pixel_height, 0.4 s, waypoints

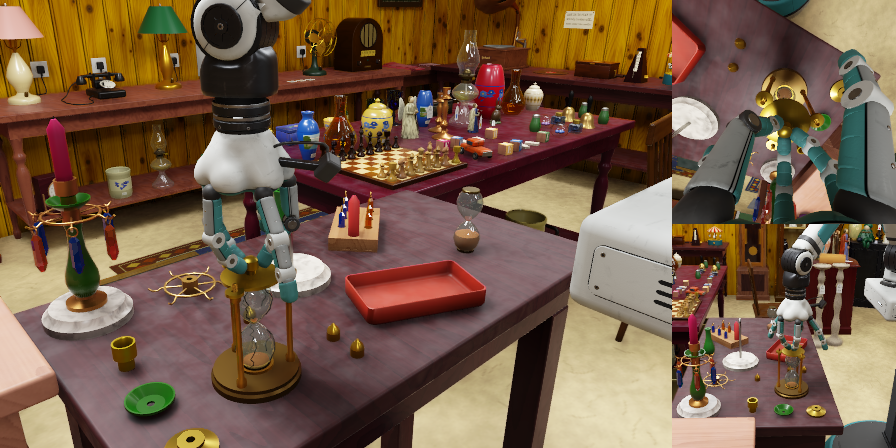R -98 272 580, 0 100 0, -97 0 -23, 13, tips 0 -14 146, 92 -30 144, 9 13 146, -8 12 146, -93 -30 143. Camera 433, 0 37 93, 100 0 0

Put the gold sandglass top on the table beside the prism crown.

R248247173500500500487t500513492i497501501m494491494r507490493l505501502
